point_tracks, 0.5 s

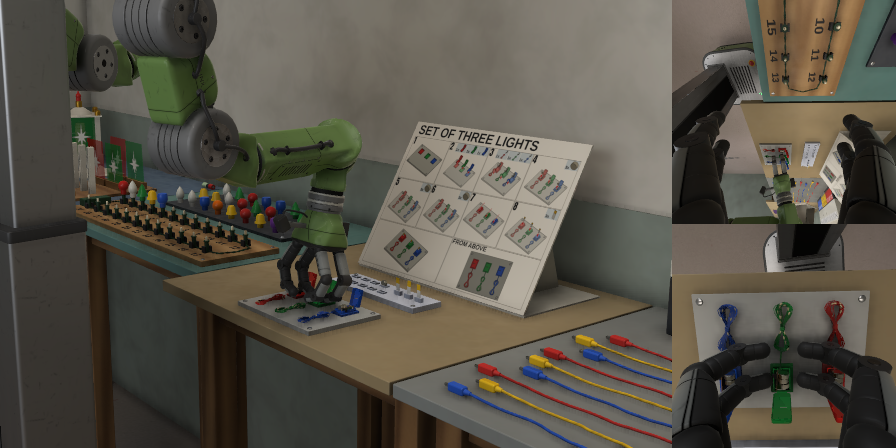R -44 125 1636, -16 98 8, -61 -17 77, 26, tips 18 -21 131, 18 21 130, -18 21 131, -18 -21 131. L -264 -131 1946, 21 97 -10, 82 -12 56, 126, tips 18 74 147, 18 -74 147, -18 -74 147, -18 74 147. Base. Camera 489, 0 -98 -21
0: (320.1, 227.5, 1.626)
1: (316.6, 303.3, 1.618)
2: (299.8, 296.9, 1.654)
3: (0.018, -0.021, 0.131)
4: (0.018, 0.021, 0.130)
5: (-0.018, 0.021, 0.131)
6: (-0.018, -0.021, 0.131)
10: (186.6, 95.5, 1.958)
11: (231.8, 152.2, 1.987)
12: (163.9, 158.2, 1.905)
13: (0.018, 0.074, 0.147)
14: (0.018, -0.074, 0.147)
15: (-0.018, -0.074, 0.147)
16: (-0.018, 0.074, 0.147)
base: (0.000, 0.000, 0.000)

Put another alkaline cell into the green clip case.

0: (320.1, 226.0, 1.626)
1: (316.6, 301.8, 1.618)
2: (300.0, 295.4, 1.653)
3: (0.018, -0.020, 0.131)
10: (186.7, 95.6, 1.958)
11: (231.8, 152.3, 1.987)
12: (163.9, 158.2, 1.905)
